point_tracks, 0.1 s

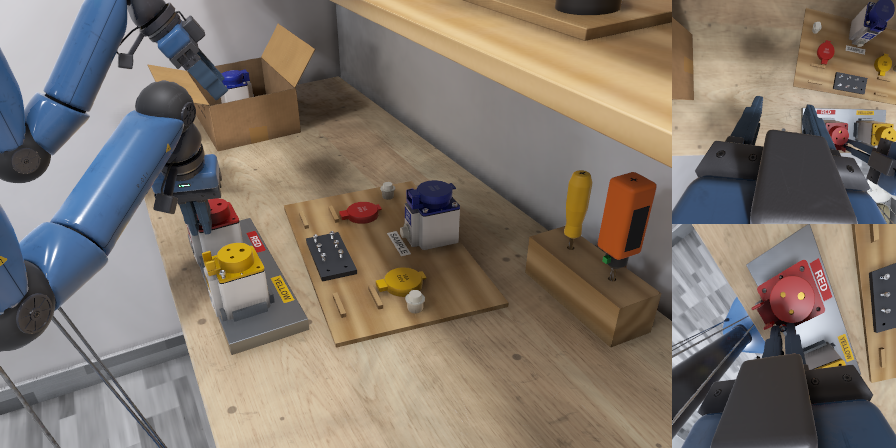R -217 0 972, 5 69 73, 99 -11 4, 9. L -215 -251 1088, 57 61 55, 25 51 -83, 58. Base. Camera 614, -7 -84 -54
0: (182.4, 166.5, 0.885)
1: (190.3, 223.9, 0.971)
2: (208.6, 221.9, 0.973)
10: (167.0, 30.3, 1.022)
11: (217.0, 90.1, 1.055)
12: (213.3, 76.4, 1.120)
base: (0.000, 0.000, 0.000)

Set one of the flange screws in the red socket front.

0: (182.4, 166.6, 0.885)
1: (186.0, 224.4, 0.971)
2: (213.0, 221.4, 0.973)
10: (166.9, 30.1, 1.022)
11: (216.9, 90.0, 1.055)
12: (213.3, 76.3, 1.120)
